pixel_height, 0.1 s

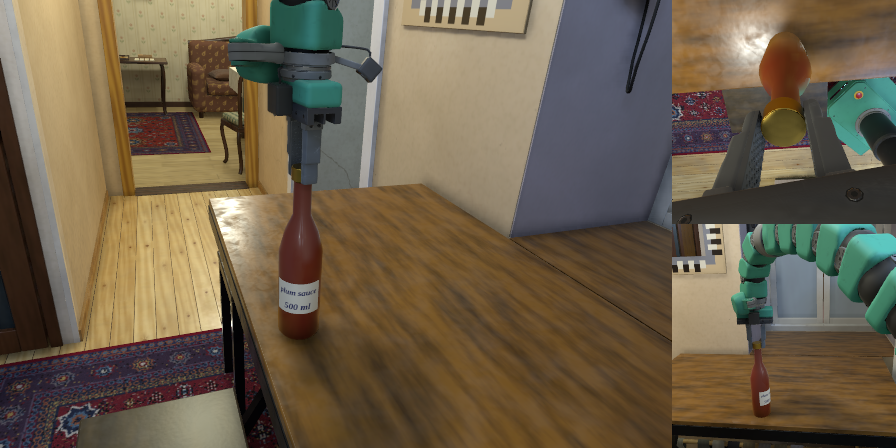R -34 189 603, 0 100 0, 49 0 -87, 30. Camera 447, 2 40 92, 100 -6 0

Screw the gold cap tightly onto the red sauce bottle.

R302176249500500500490
